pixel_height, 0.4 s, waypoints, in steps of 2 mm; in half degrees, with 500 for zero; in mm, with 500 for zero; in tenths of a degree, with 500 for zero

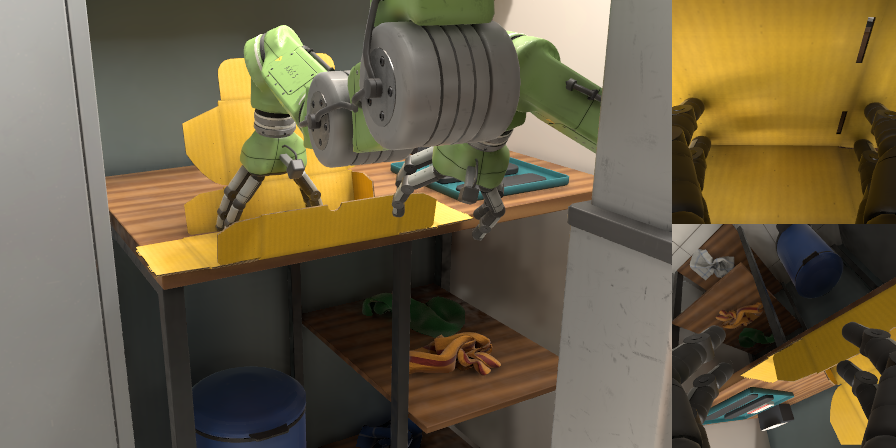R 139 312 993, -24 81 54, -96 -29 2, 96, tips 18 -56 146, 18 56 147, -18 56 146, -18 -55 147. L -102 364 1110, -8 98 18, -90 0 -43, 126, tips 18 74 147, 18 -74 147, -18 -75 147, -18 73 147. Base. Camera 1183, 0 32 95, 100 1 0

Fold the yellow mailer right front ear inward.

R470210435483542523499t500500500i500500500m500500500r500500500 L271226405499500500491t500496501i500506502m500501500r500500500 B499499500
